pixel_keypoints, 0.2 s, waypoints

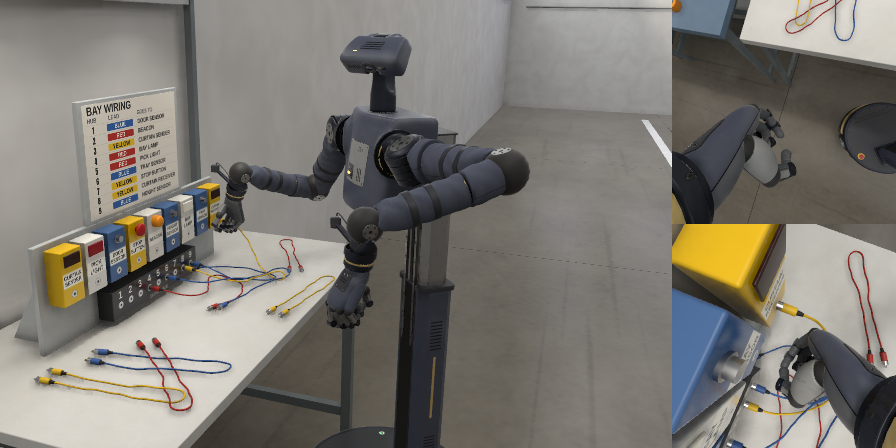R -396 26 2191, -56 82 -14, 24 32 91, 0, tips 17 40 107, 19 52 108, 7 44 73, -10 40 66, -21 39 60. L 43 199 1398, 38 71 60, 76 -61 23, 11, tips 17 -29 107, 18 -65 107, 7 -44 74, -10 -41 66, -21 -39 59. Base. Camera 803, 2 -96 -29

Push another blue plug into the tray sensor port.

R400466500377508498381513502t501507496i502493496m500500497r500500497l501500497 L498584500524634499515646501t499499499i500499499m500500500r500500500l500500500 B500500500
